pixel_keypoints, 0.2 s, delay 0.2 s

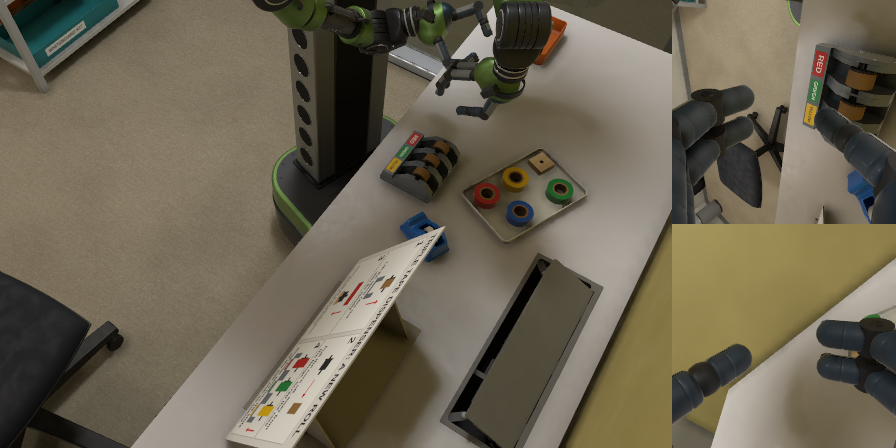R 296 -351 1286, 81 50 -29, -48 86 16, 38, tips 0 -28 129, 12 27 130, -12 27 130. L 228 -243 1248, -53 12 84, 64 70 30, 40, tips 0 29 146, 12 -28 146, -12 -28 146. Base. Camera 1127, 0 -53 -85

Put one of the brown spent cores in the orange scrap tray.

R593215519650234519637269519t500500500i500500500m500500500 L659300521624345520604307519t500500500i500500500m500500500
